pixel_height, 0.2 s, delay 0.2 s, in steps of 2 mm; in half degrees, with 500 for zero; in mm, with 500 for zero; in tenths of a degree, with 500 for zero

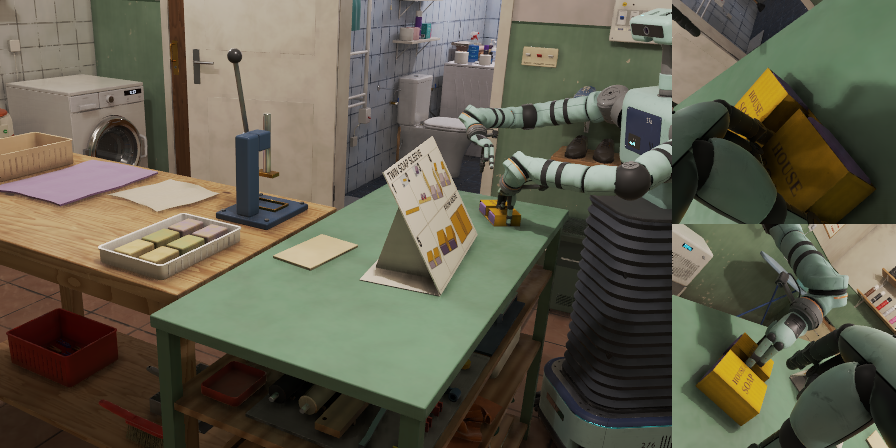R 495 531 2030, 4 93 -37, 9 -37 -92, 58, tips 12 -9 104, 13 87 105, 5 37 62. L 515 626 1832, 0 100 1, 10 1 -100, 44, tips 13 -1 106, 13 -78 107, 5 -38 58. Base. Camera 1504, 1 34 94, 100 -3 0

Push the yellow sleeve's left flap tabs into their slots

R485167486500500500499t500500500i500500500m500500500 L503216439499500499481t500480500i501520500m500500497 B500500500
